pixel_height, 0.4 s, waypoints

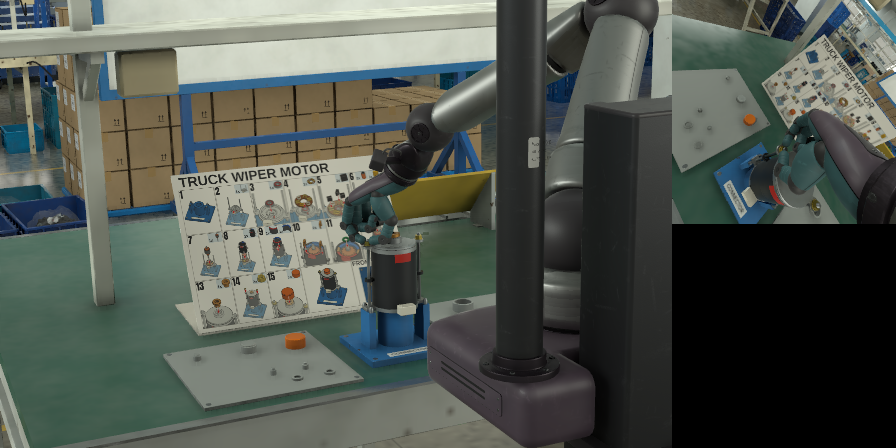R 38 485 1784, -1 100 0, -79 -1 62, 0, tips 17 35 105, 19 57 107, 6 44 72, -10 40 64, -21 39 58. Base. Camera 662, -1 24 97, 100 3 0

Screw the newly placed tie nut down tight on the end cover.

R368246177501570500499t501506498i500494498m500500497r500501499l500501499 B500500500
